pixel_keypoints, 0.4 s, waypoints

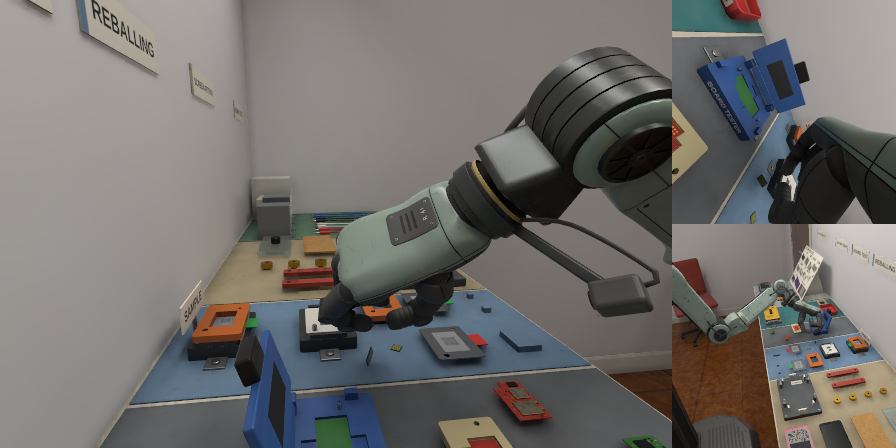R 44 106 375, -3 68 73, -100 3 -7, 3, tips 22 39 129, 24 71 130, 8 52 83, -14 50 73. Base. Camera 234, -2 -98 -20

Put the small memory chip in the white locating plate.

R556543501553646501526648500t500496500i499505500m500500505r500499505
